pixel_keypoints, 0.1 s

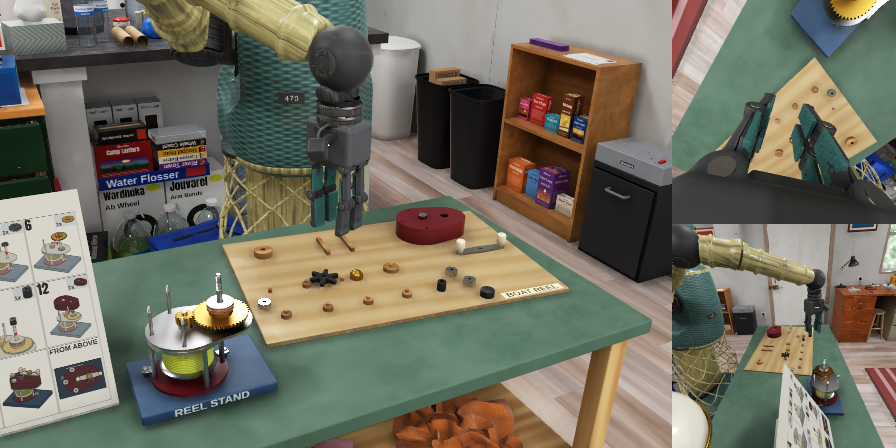R 1 -12 1022, -2 91 42, -76 -29 58, 34. Camera 631, 2 -91 -42

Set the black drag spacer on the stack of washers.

R530377534540495534514482531
